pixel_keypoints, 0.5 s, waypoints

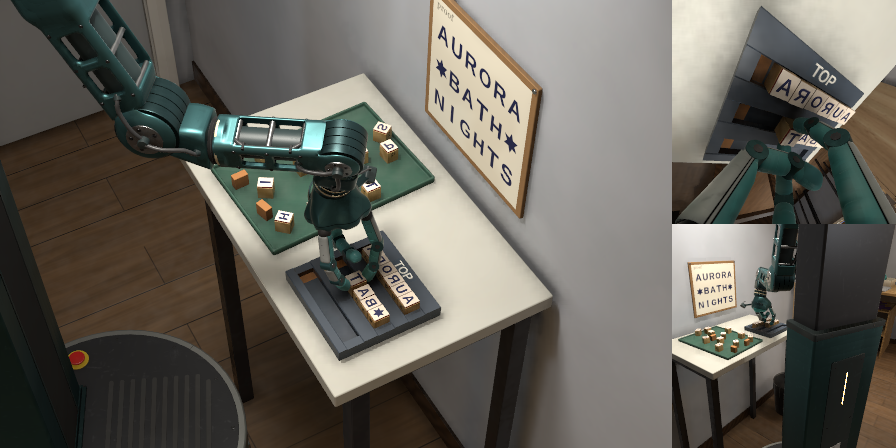R 24 72 1695, 20 86 46, 42 35 -84, 32, tips 0 30 106, 19 11 156, -19 11 156. Base. Camera 1357, -2 -67 -74

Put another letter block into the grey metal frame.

R500472502510567498521582505t500500500i487492495m513492495 B500500500
